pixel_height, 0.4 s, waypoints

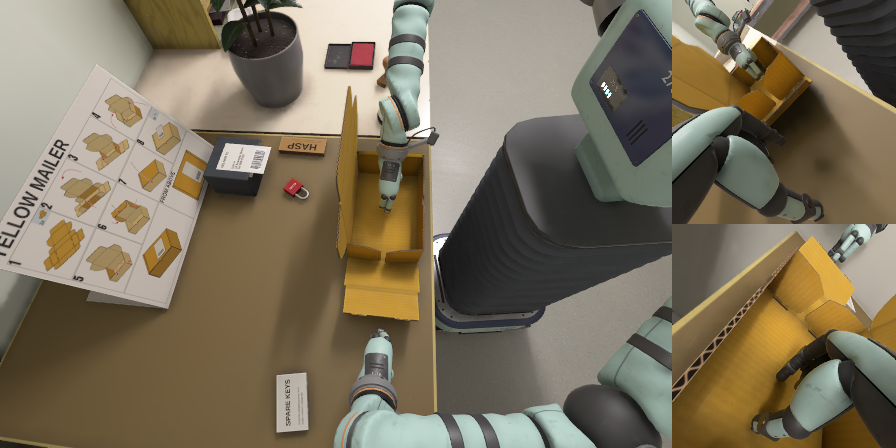R 75 666 377, 0 100 0, -27 0 -96, 25, tips 12 10 105, 13 60 105, 5 36 61. L 32 624 43, 1 100 9, -7 9 -99, 44, tips 13 -2 105, 13 -79 107, 5 -37 62. Base. Camera 680, -6 90 44, 100 7 0

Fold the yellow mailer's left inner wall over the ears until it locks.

R388202009500500500499t500503500i500504500m500500500 L379321040525500498482t500488500i500516499m500500500 B500500500
